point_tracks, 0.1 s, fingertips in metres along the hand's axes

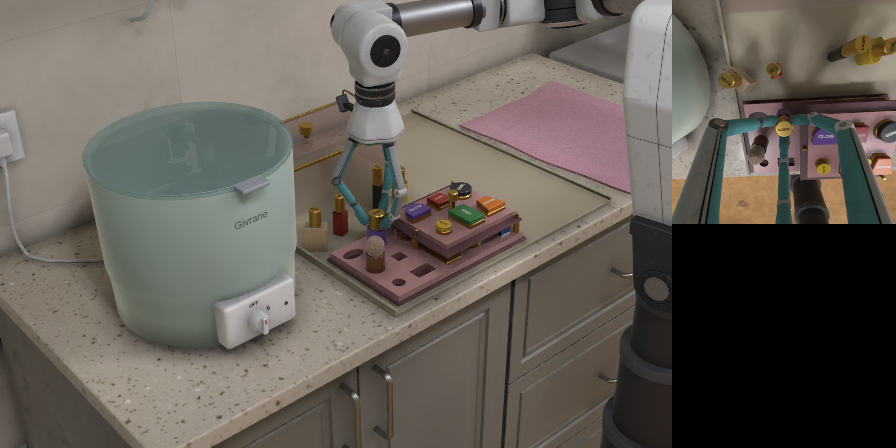R 64 -9 1592, 3 86 52, 99 -8 8, 21, tips 0 -17 198, 15 9 199, -15 8 198. Base. Camera 879, -4 -86 -51
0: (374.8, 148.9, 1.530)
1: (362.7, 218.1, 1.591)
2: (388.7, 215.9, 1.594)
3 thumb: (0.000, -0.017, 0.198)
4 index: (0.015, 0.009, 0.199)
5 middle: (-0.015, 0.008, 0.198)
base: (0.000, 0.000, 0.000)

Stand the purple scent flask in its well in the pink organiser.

0: (374.5, 149.5, 1.531)
1: (361.9, 218.7, 1.591)
2: (389.0, 216.4, 1.594)
4 index: (0.016, 0.010, 0.199)
5 middle: (-0.015, 0.009, 0.198)
